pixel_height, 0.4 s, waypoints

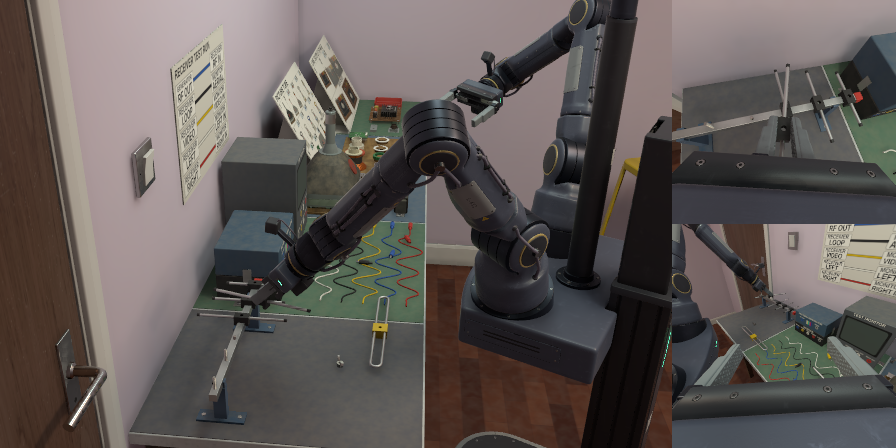R 301 600 1816, -70 28 -66, -70 -7 71, 110. L -142 791 1274, -62 73 28, 41 0 91, 17. Base. Camera 958, 0 45 89, 100 -1 0

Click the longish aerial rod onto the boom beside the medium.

R455113358500500500500 L236316141500469504483 B500500501
